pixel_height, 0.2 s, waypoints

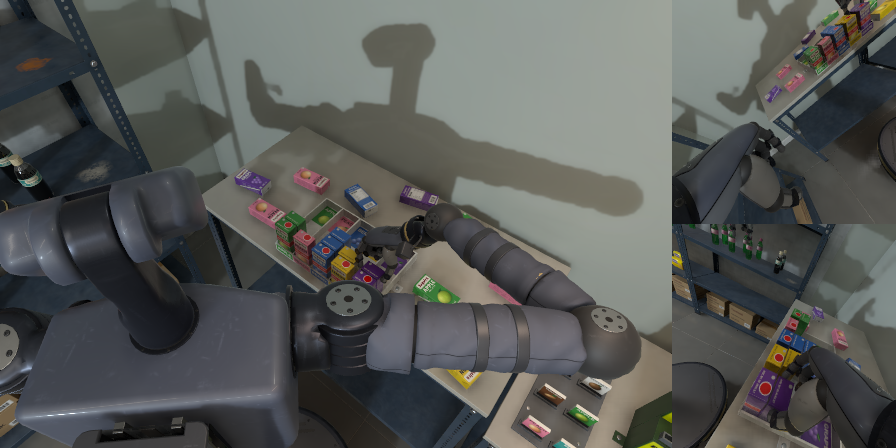R 74 771 512, -18 96 -21, -77 0 64, 33, tips 14 13 124, 15 77 126, 6 45 65, -10 42 57, -22 41 52. L -571 696 528, 0 100 0, -69 0 -73, 37, tips 15 -11 124, 15 -83 125, 6 -43 74, -10 -40 66, -22 -39 59. Camera 877, -1 77 64, 100 1 0

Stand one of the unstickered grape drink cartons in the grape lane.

R371269105500500500501t500500500i500502500m500500500r500500500l501500501 L071245180500500500501t500500500i500500500m500499500r500499499l500500499
